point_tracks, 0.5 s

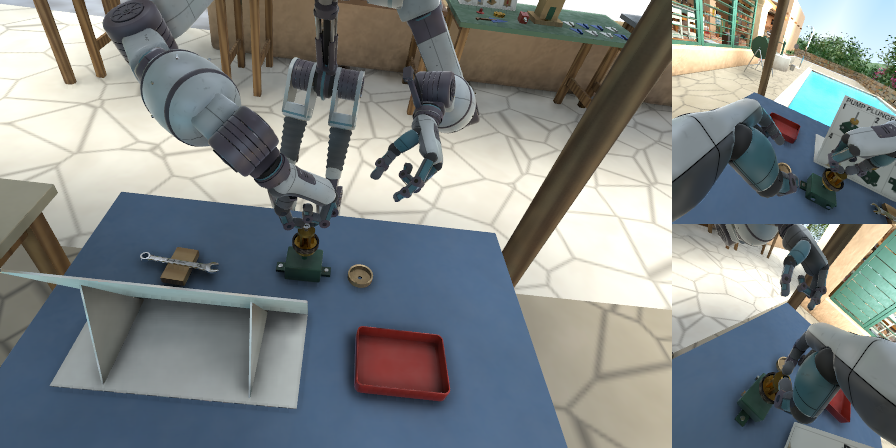R -59 9 814, -11 72 68, 97 -7 22, 0, tips 25 44 133, 28 72 135, 9 55 79. L 114 -87 845, -72 69 11, -51 -63 58, 36, tips 21 -19 153, 21 -97 154, 8 -54 93. Camera 716, 10 -71 -69
0: (309.8, 180.7, 0.731)
1: (301.2, 227.6, 0.811)
2: (310.9, 226.9, 0.816)
3: (0.025, 0.044, 0.133)
4: (0.028, 0.072, 0.135)
5: (0.009, 0.055, 0.079)
10: (430.5, 141.9, 0.831)
11: (380.8, 174.6, 0.861)
12: (396.6, 189.7, 0.828)
13: (0.021, -0.019, 0.153)
14: (0.021, -0.097, 0.154)
15: (0.008, -0.054, 0.093)

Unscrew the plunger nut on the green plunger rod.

0: (308.9, 180.7, 0.731)
1: (302.7, 229.8, 0.807)
2: (308.4, 224.4, 0.820)
3: (0.025, 0.043, 0.133)
4: (0.027, 0.073, 0.135)
5: (0.009, 0.054, 0.079)
10: (430.5, 142.0, 0.831)
11: (380.8, 174.7, 0.861)
12: (396.5, 189.8, 0.828)
13: (0.022, -0.019, 0.153)
